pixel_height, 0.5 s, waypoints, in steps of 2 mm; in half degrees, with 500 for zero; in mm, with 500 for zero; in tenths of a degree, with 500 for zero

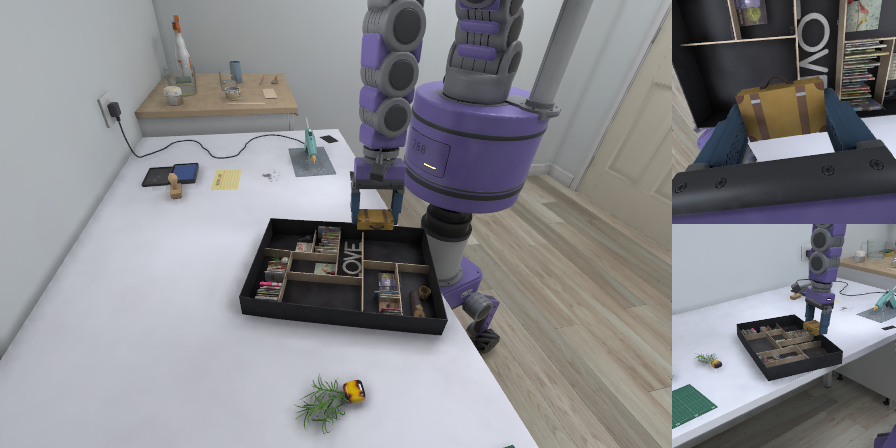R 96 402 593, 0 99 -12, -100 0 -2, 74. Base. Camera 1233, 2 58 81, 100 -3 0

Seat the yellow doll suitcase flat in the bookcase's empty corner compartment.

R396228406500512500494 B500500500
